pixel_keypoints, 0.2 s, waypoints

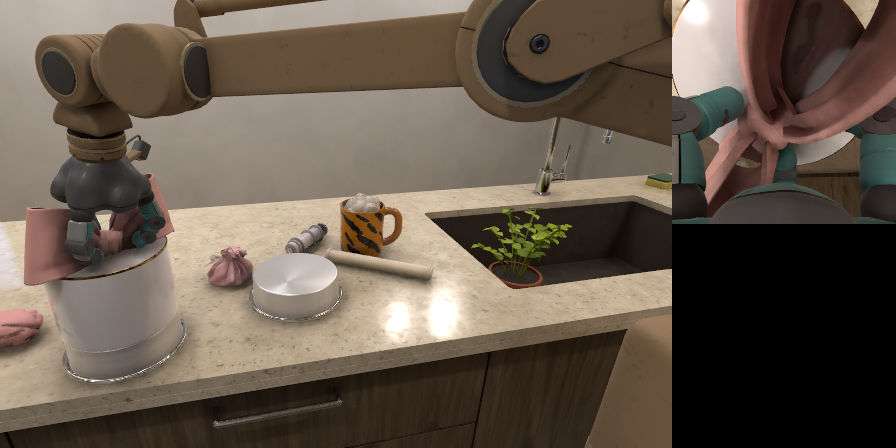R -305 19 543, -17 86 49, 82 40 -42, 56, tips 0 -42 119, 32 18 118, -31 18 117. Camera 421, 0 -92 -39

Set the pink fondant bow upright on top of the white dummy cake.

R264395500253496509297543490t500489500i513507502m486508502
